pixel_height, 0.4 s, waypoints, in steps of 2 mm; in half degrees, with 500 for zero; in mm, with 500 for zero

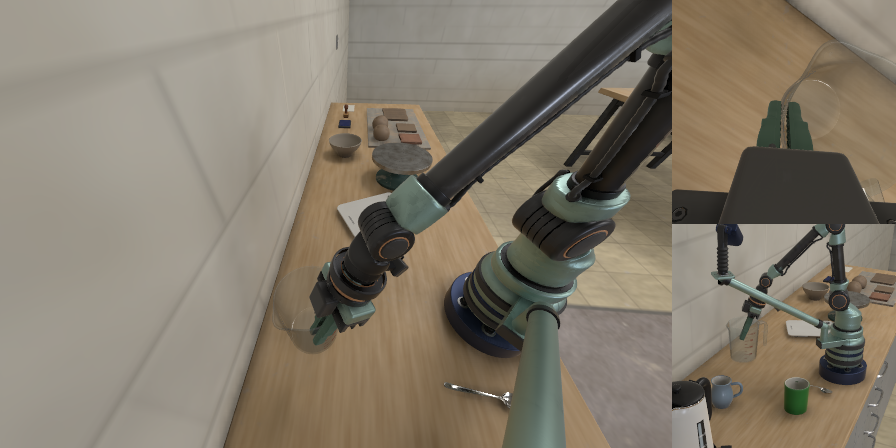R -29 386 145, -34 94 -8, -40 -7 91, 5. Camera 1411, 0 69 72, 100 0 0

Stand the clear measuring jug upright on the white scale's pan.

R316320534500500500495
